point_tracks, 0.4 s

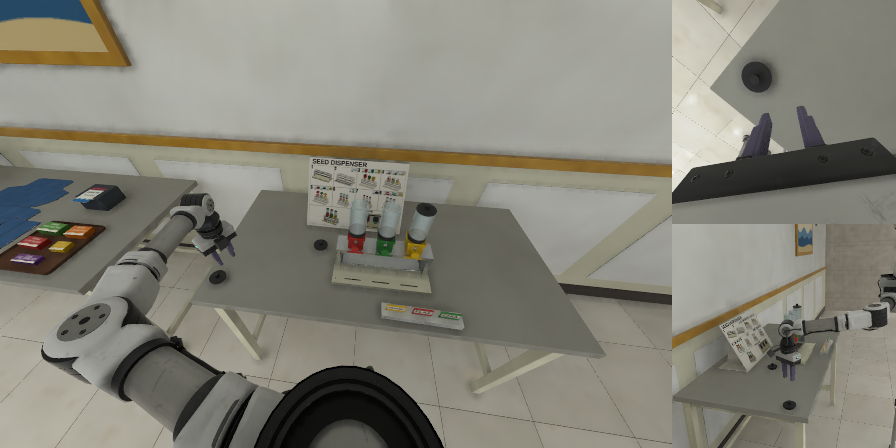R -374 113 761, 0 73 68, 60 -55 58, 36. Base. Head 7 44. Camera 722, 0 -72 -69
0: (211.3, 231.3, 0.679)
1: (217.3, 261.6, 0.744)
2: (232.0, 251.0, 0.777)
base: (0.000, 0.000, 0.000)
head: (0.122, 0.760)

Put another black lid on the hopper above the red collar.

0: (205.2, 235.0, 0.683)
1: (211.7, 264.8, 0.748)
2: (226.5, 254.2, 0.781)
